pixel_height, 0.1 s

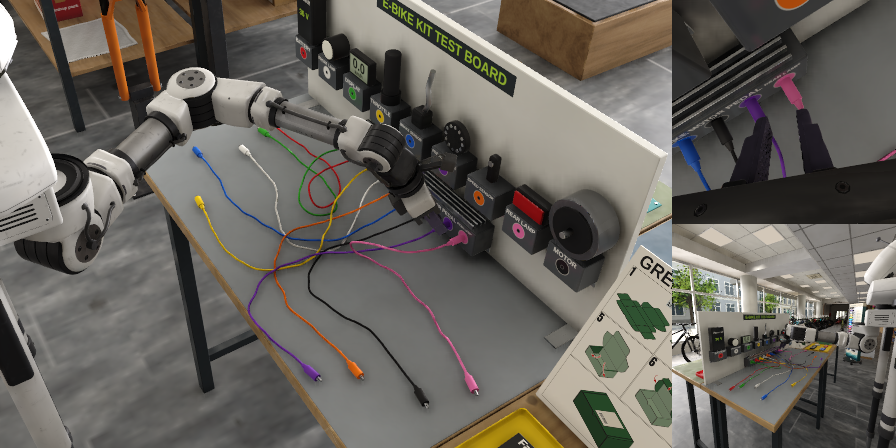R 191 942 1059, 51 85 12, 23 0 -97, 25. Base. Camera 1036, 0 67 75, 100 0 0

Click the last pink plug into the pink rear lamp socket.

R441232097500520501500
